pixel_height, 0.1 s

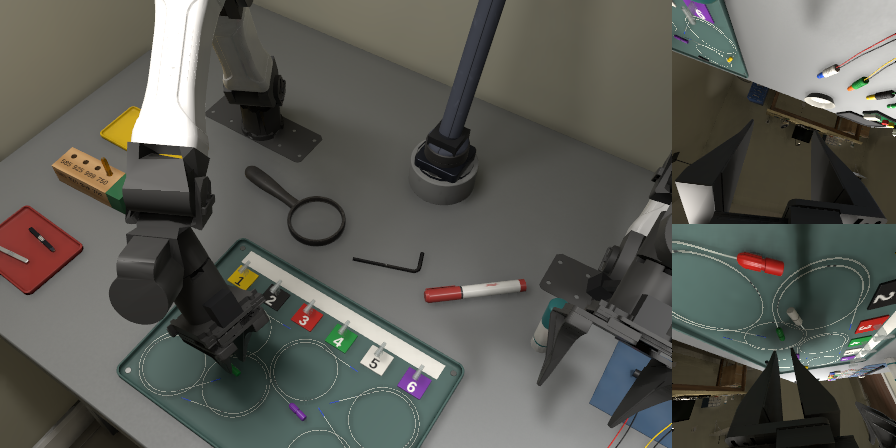R -134 727 348, 42 81 -42, 68 3 74, 18. L 237 636 263, -50 53 -68, 85 15 -50, 75. Camera 764, -1 80 60, 100 1 0

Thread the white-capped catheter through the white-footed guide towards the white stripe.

R232362028501500497500
